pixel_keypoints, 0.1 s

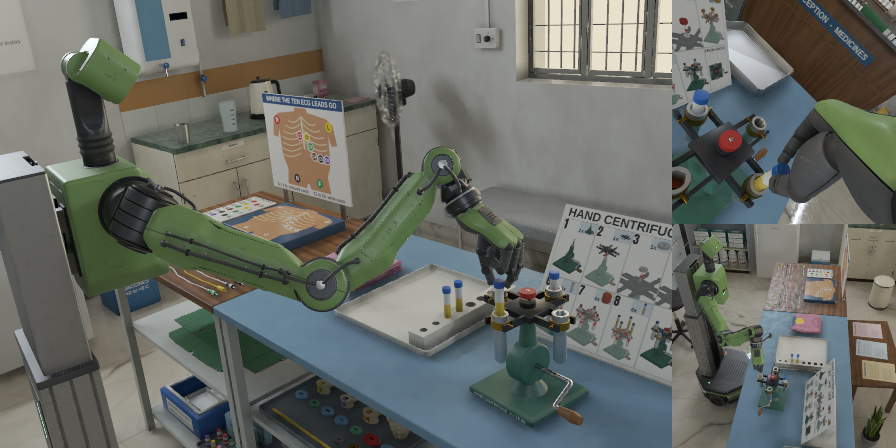R 287 97 1206, 7 94 33, 80 15 -58, 6, tips 16 32 124, 16 60 125, 7 45 62, -11 43 56. Base. Camera 791, -10 -94 -33

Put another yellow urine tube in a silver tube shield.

R662501506657594505667598507t501505499i500495499m500500500r500500500 B500500500
